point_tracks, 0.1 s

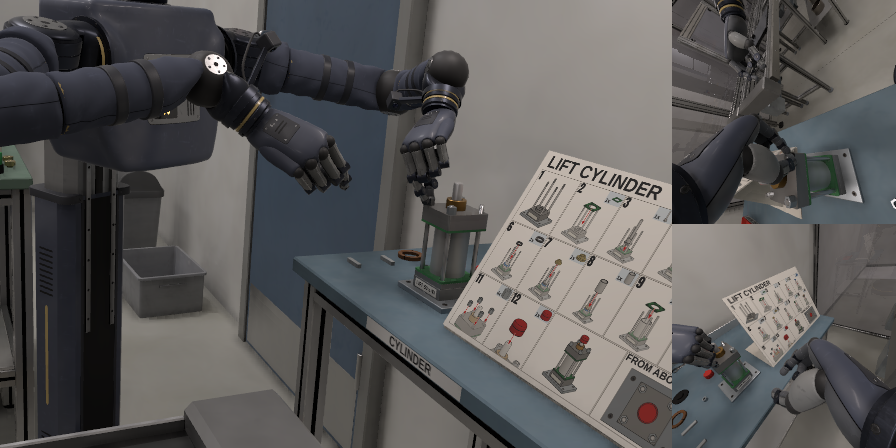R -5 -63 1076, 41 58 70, 73 24 -64, 11, tips 15 28 124, 15 65 125, 6 43 74, -10 40 66, -21 39 60. L 149 -47 1226, 19 98 5, 60 -15 79, 0, tips 20 -37 124, 17 -58 125, 6 -45 62, -10 -42 56, -22 -41 51. Base. Camera 427, 9 -96 -26
0: (293.0, 120.8, 0.992)
1: (323.6, 176.3, 1.086)
2: (339.8, 180.8, 1.066)
3: (0.015, 0.028, 0.124)
4: (0.015, 0.065, 0.125)
5: (0.006, 0.043, 0.074)
6: (-0.010, 0.040, 0.066)
7: (-0.021, 0.039, 0.060)
10: (414.3, 119.6, 1.221)
11: (430.9, 192.8, 1.234)
12: (424.7, 194.3, 1.218)
13: (0.020, -0.037, 0.124)
14: (0.017, -0.058, 0.125)
15: (0.006, -0.045, 0.062)
16: (-0.010, -0.042, 0.056)
17: (-0.022, -0.041, 0.051)
base: (0.000, 0.000, 0.000)

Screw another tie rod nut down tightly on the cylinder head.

0: (293.6, 121.3, 0.992)
1: (324.0, 176.8, 1.086)
2: (340.4, 181.3, 1.066)
5: (0.007, 0.043, 0.073)
7: (-0.022, 0.039, 0.060)
10: (414.4, 119.5, 1.213)
11: (431.9, 192.4, 1.234)
12: (427.3, 194.3, 1.216)
13: (0.020, -0.036, 0.124)
14: (0.016, -0.059, 0.125)
16: (-0.010, -0.041, 0.056)
17: (-0.021, -0.041, 0.052)
